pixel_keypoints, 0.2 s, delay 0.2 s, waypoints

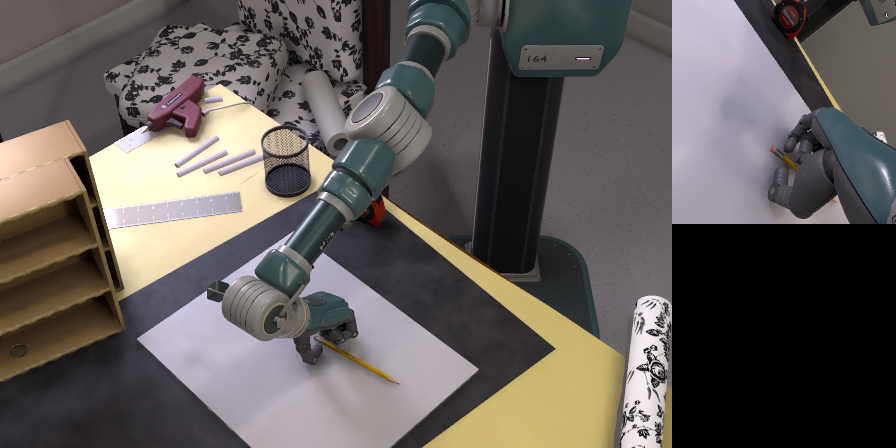R -12 188 1517, 23 74 63, 58 -62 53, 8, tips 18 30 106, 18 64 107, 6 43 74, -10 40 66, -21 39 60. Camera 1209, -3 -71 -71

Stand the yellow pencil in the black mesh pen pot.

R472602501488692502496677500t500504501i500496501m500500500l500500500
